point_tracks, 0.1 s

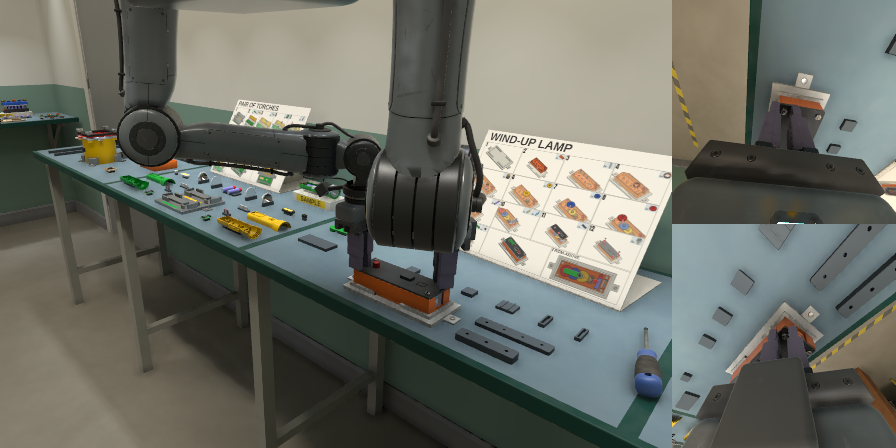R 194 98 872, 0 94 34, 11 33 -94, 15. L 47 72 943, 0 94 33, 69 -24 68, 15. Base. Camera 1245, 0 -94 -34
0: (447.9, 214.6, 0.832)
1: (439.4, 273.4, 0.889)
2: (445.5, 281.9, 0.856)
10: (360.4, 200.9, 0.903)
11: (365.0, 257.2, 0.955)
12: (353.2, 262.4, 0.931)
base: (0.000, 0.000, 0.000)

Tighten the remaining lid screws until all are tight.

0: (447.8, 214.6, 0.832)
1: (435.3, 274.1, 0.886)
2: (449.6, 281.2, 0.859)
10: (360.3, 200.9, 0.903)
11: (361.0, 256.4, 0.959)
12: (357.2, 263.4, 0.927)
